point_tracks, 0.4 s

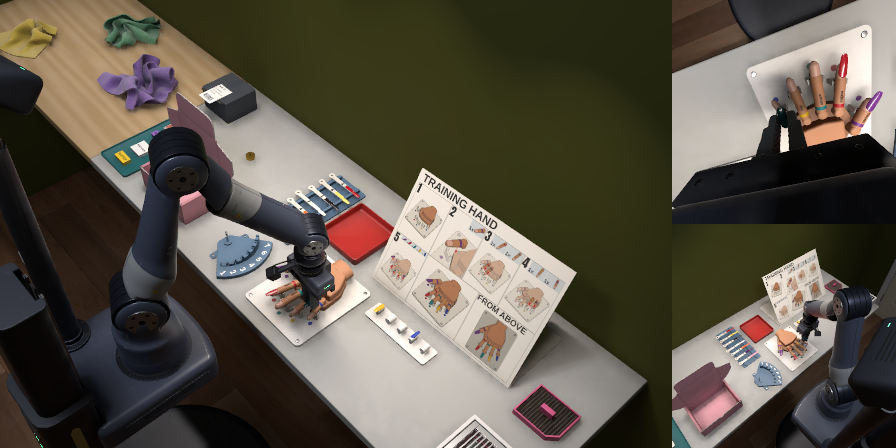R -55 170 1740, -1 67 75, -63 -58 51, 13. Base. Camera 1444, -1 -70 -72
0: (309.4, 265.4, 1.651)
1: (314.7, 303.6, 1.732)
2: (305.6, 294.4, 1.749)
base: (0.000, 0.000, 0.000)

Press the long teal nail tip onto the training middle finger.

0: (275.2, 264.4, 1.666)
1: (281.0, 301.5, 1.749)
2: (273.0, 292.8, 1.764)
